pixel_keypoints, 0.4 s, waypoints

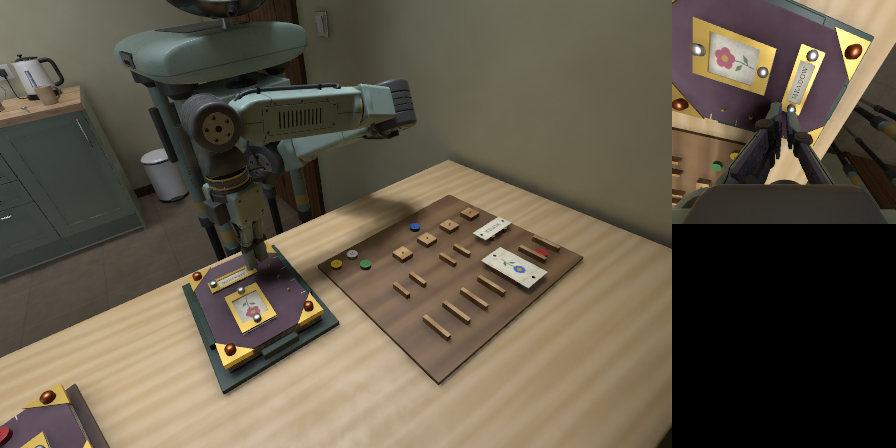R -151 56 615, 9 80 59, -78 -31 55, 5. Base. Camera 1324, -10 -81 -58

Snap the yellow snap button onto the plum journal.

R490452542506542522487526550 B500500500
